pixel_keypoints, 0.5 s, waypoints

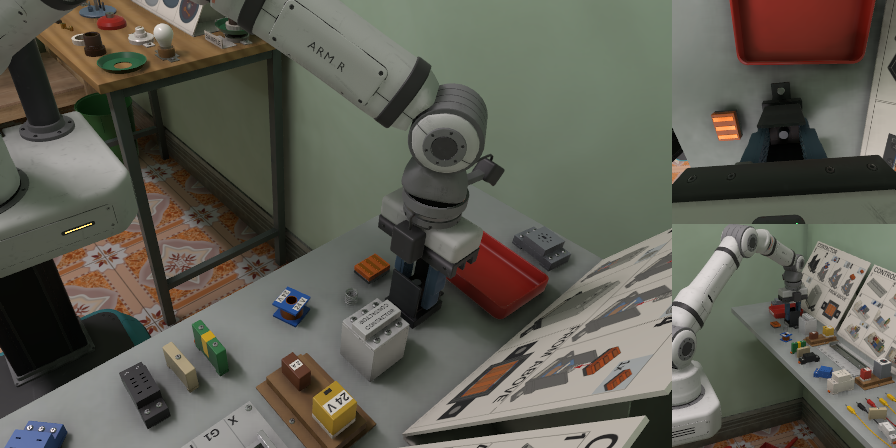R 101 79 645, -4 77 64, 66 50 -56, 34. Camera 502, 4 -77 -63

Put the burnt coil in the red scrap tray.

R599439455569546458597576464
